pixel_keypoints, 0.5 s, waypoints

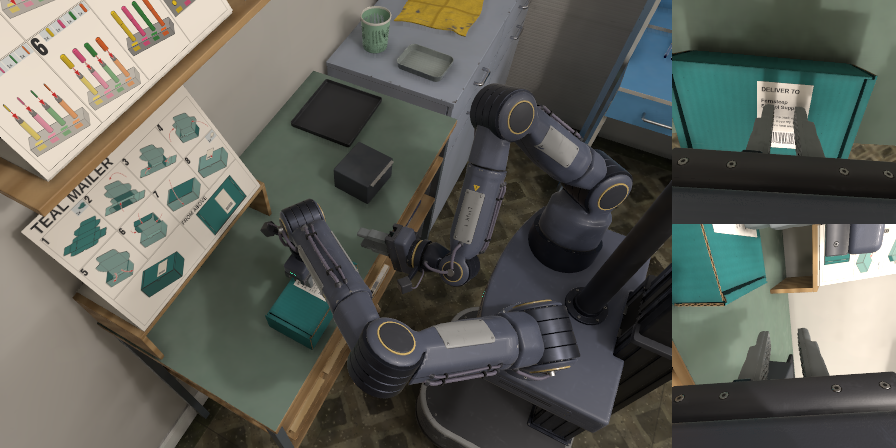R 66 32 1132, -82 -24 52, -26 -65 -72, 28. L -54 119 1124, 4 56 83, 50 -73 47, 20. Base. Camera 1928, -4 -56 -83

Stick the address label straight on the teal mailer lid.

R587481513542476516537449509 L472538500482569500472590500 B499500500
